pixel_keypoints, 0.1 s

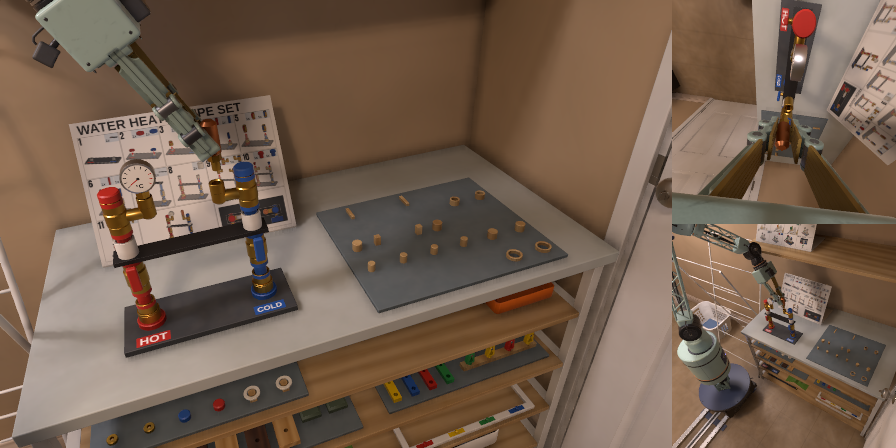R -201 -126 719, 48 63 61, -33 -51 80, 23. Base. Camera 623, -4 -83 -55

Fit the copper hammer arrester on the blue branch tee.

R306279512364383519361371506 B500500500
